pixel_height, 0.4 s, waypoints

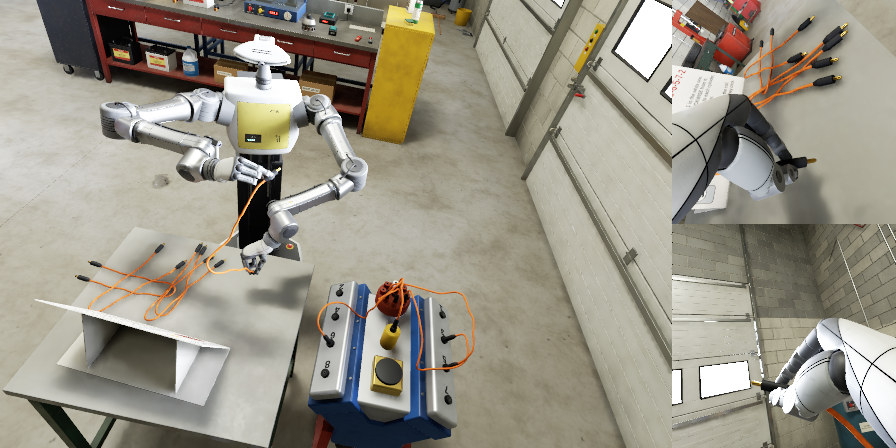R -95 654 901, 97 25 3, 21 -71 -67, 0, tips 17 40 134, 17 60 135, 7 48 68, -12 47 60. L -142 1119 946, 5 98 -21, 99 -2 13, 0, tips 17 -40 133, 17 -61 134, 7 -49 67, -11 -47 60. Base. Camera 1200, 10 66 74, 99 -14 0

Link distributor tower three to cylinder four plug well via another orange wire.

R264188493450499522500t505534483i507468482m500500500r500500500 L267247199494508511500t502470486i506530483m500500500r500500500 B500500500
